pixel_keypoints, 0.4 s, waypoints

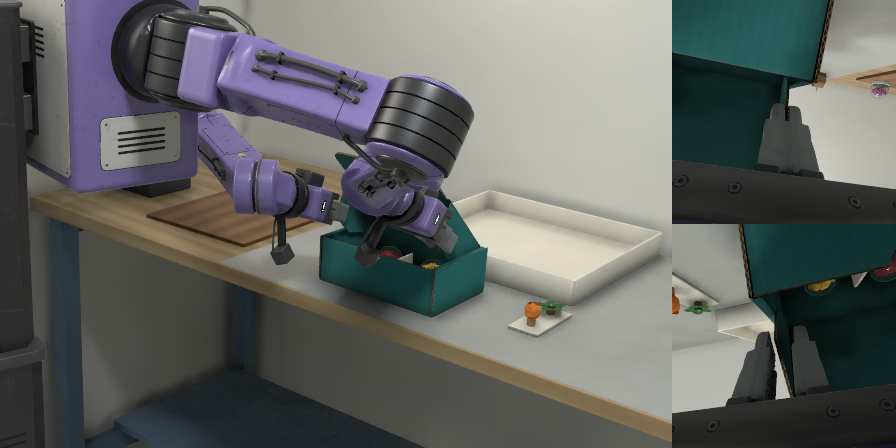R 154 22 1569, 48 39 79, -76 -26 60, 20. L 3 -19 1677, 55 16 82, -79 -21 58, 2. Base. Camera 614, 5 -95 -31

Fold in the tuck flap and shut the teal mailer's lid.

R566464488612518489590508489 L457461500497478499506483501
